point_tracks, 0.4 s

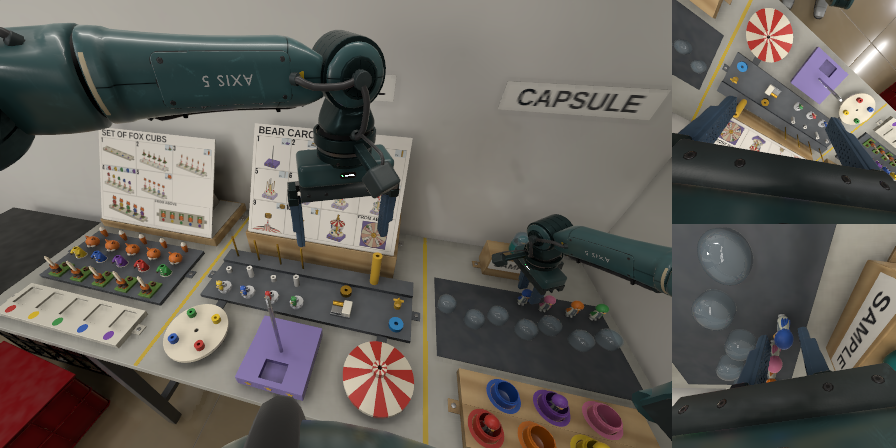R 482 170 696, 24 73 64, -10 -63 77, 35. L 10 11 404, 0 77 64, -98 11 -13, 110. Base. Head -10 40. Camera 629, 0 -77 -64
0: (538.9, 259.7, 0.620)
1: (535.0, 300.2, 0.675)
2: (521.2, 282.2, 0.717)
10: (343.1, 153.9, 0.327)
11: (296.6, 235.7, 0.395)
12: (384.6, 225.4, 0.413)
base: (0.000, 0.000, 0.000)
head: (-0.174, 0.698)

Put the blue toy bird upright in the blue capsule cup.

0: (538.6, 260.4, 0.621)
1: (532.5, 297.9, 0.683)
2: (522.8, 285.3, 0.712)
head: (-0.176, 0.698)
